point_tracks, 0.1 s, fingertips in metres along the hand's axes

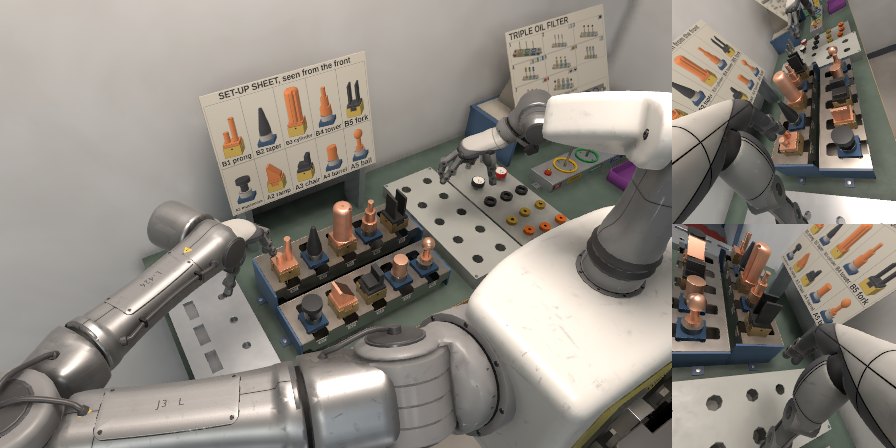R 333 -111 1225, -1 70 71, -99 -13 12, 104, tips 9 -10 133, 25 112 135, 7 113 136, -11 43 71. L -166 89 942, 1 70 71, -49 62 -60, 104, tips 9 10 133, 26 -112 135, 7 -112 136, -11 -43 72. Base. Camera 975, 0 -70 -71
0: (477.4, 140.0, 1.139)
1: (492.2, 182.0, 1.218)
2: (442.4, 176.3, 1.232)
3 thumb: (0.009, -0.010, 0.133)
4 index: (0.025, 0.112, 0.135)
5 middle: (0.007, 0.113, 0.136)
6 ring: (-0.011, 0.043, 0.071)
10: (240.3, 225.9, 0.856)
11: (229.6, 291.6, 0.905)
12: (268.0, 248.1, 0.979)
13 thumb: (0.009, 0.010, 0.133)
14 index: (0.026, -0.112, 0.135)
15 middle: (0.007, -0.112, 0.136)
16 ring: (-0.011, -0.043, 0.072)
base: (0.000, 0.000, 0.000)

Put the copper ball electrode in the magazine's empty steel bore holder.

0: (477.3, 140.0, 1.140)
1: (492.2, 182.0, 1.218)
2: (442.3, 176.3, 1.233)
3 thumb: (0.009, -0.011, 0.133)
6 ring: (-0.011, 0.044, 0.071)
10: (231.4, 233.2, 0.862)
11: (221.6, 298.7, 0.908)
12: (259.2, 254.6, 0.985)
15 middle: (0.007, -0.113, 0.136)
